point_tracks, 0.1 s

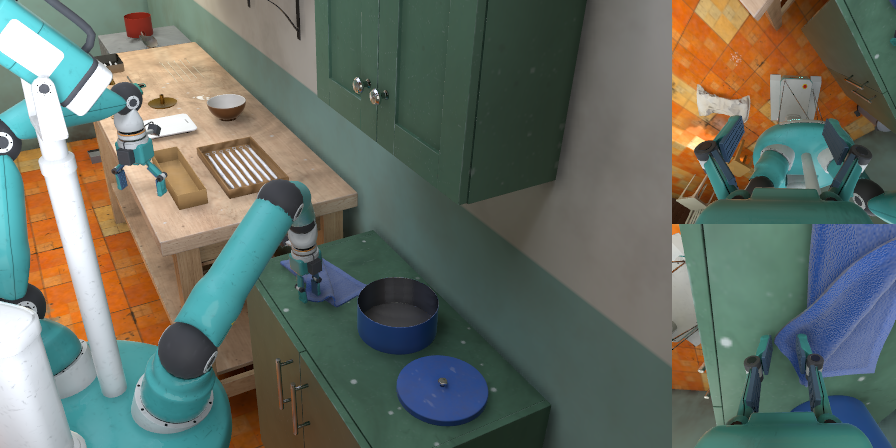R -69 181 1793, 7 83 56, 76 -40 51, 31. L -461 -78 1631, 1 85 52, 95 16 -28, 96. Camera 1111, -1 -85 -52
0: (304.4, 255.2, 1.726)
1: (300.8, 296.4, 1.780)
2: (316.0, 287.6, 1.806)
10: (133.1, 144.3, 1.569)
11: (162.9, 193.8, 1.615)
12: (120.7, 186.7, 1.648)

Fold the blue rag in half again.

0: (306.2, 254.9, 1.730)
1: (303.7, 295.3, 1.785)
2: (316.0, 288.3, 1.806)
10: (133.2, 144.2, 1.569)
11: (162.9, 193.7, 1.615)
12: (120.8, 186.7, 1.648)
